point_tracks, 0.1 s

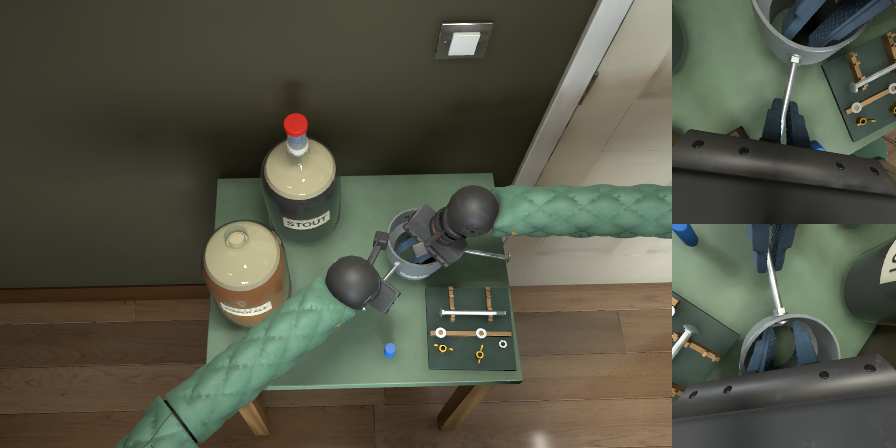R 141 59 1312, -45 39 80, -72 -69 -7, 24. L 81 121 1291, 26 12 96, 77 57 -29, 8. Base. Camera 1297, 0 -44 -90
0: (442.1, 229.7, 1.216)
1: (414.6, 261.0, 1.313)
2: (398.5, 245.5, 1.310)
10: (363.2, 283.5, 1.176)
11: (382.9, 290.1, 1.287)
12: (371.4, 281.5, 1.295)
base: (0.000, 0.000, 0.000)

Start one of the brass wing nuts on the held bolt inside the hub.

0: (443.6, 228.8, 1.214)
1: (415.8, 260.1, 1.312)
2: (399.7, 244.6, 1.309)
10: (363.2, 283.4, 1.176)
11: (381.2, 288.7, 1.288)
12: (373.1, 282.6, 1.294)
